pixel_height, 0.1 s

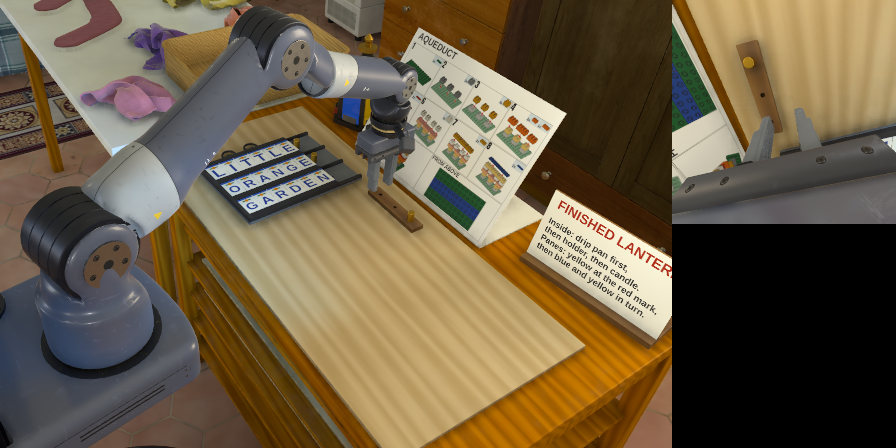R 139 798 1108, 0 100 -1, -79 -1 -61, 30. Base. Camera 878, 4 64 77, 100 -6 0

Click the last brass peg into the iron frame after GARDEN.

R399190078500500500500 B500500500
